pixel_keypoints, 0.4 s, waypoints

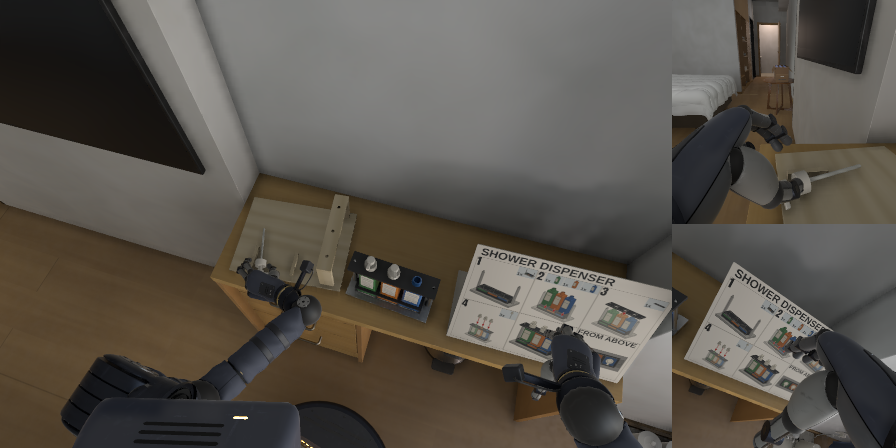R 382 255 805, 6 46 89, 42 -81 40, 96, tips 15 -12 123, 21 106 124, 4 106 125, -13 107 122, -28 104 102. L -210 113 1201, -23 -32 92, 94 17 29, 41, tips 15 -19 125, 23 -75 126, 7 -75 125, -10 -40 66, -22 -39 59. Base. Camera 1995, -6 -46 -89

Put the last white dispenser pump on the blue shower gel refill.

R733686500 L427584547433560542415556544t500500500r500500500l500500500 B500500500
